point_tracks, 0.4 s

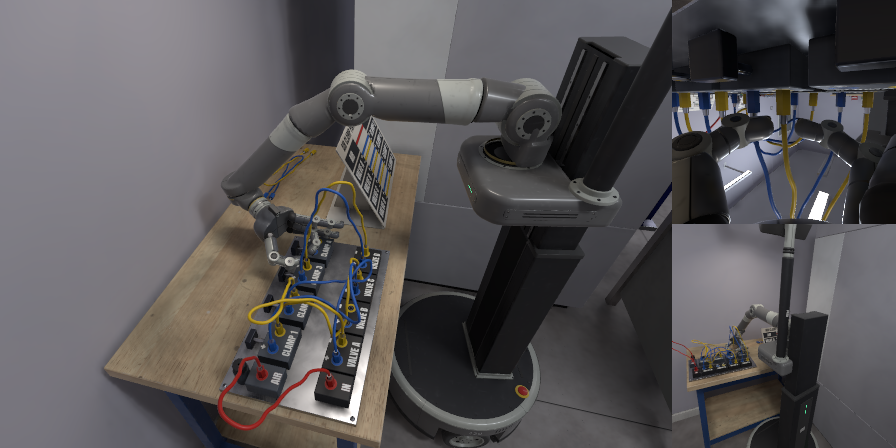R -75 87 919, 69 68 -26, 70 -52 50, 21, tips 0 -23 158, 30 124 157, 0 21 160, -30 122 159. Base. Camera 747, -2 -76 -65
0: (275.9, 224.9, 0.950)
1: (300.0, 261.2, 0.909)
2: (311.8, 252.2, 0.930)
3: (0.000, -0.023, 0.158)
4: (0.030, 0.124, 0.157)
5: (0.000, 0.021, 0.160)
6: (-0.030, 0.122, 0.159)
base: (0.000, 0.000, 0.000)

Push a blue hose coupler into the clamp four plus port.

0: (274.1, 222.6, 0.951)
1: (298.1, 258.9, 0.910)
2: (309.9, 249.9, 0.931)
5: (0.000, 0.022, 0.160)
6: (-0.030, 0.126, 0.156)
